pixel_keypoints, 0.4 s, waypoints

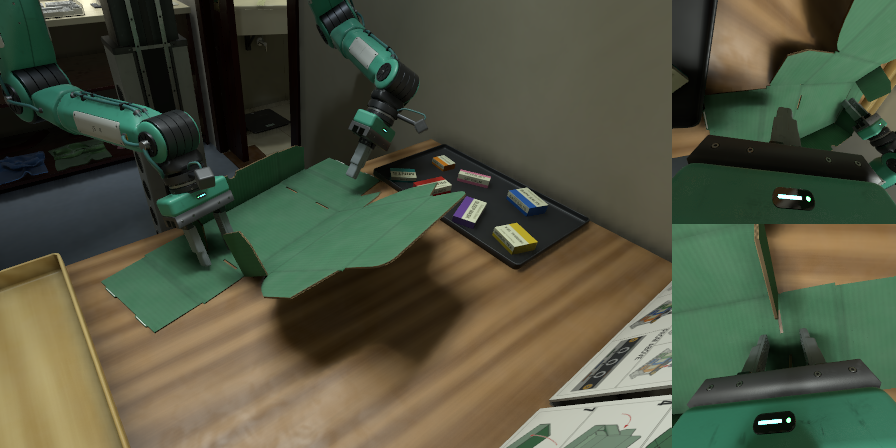R -208 48 753, 27 89 36, -64 44 -63, 46. L 37 -111 918, -44 89 11, -48 -13 -87, 0. Base. Camera 1279, 4 -80 -61

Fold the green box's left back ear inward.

R357453509399533509366562505 L584379477550450468553453469 B500500500
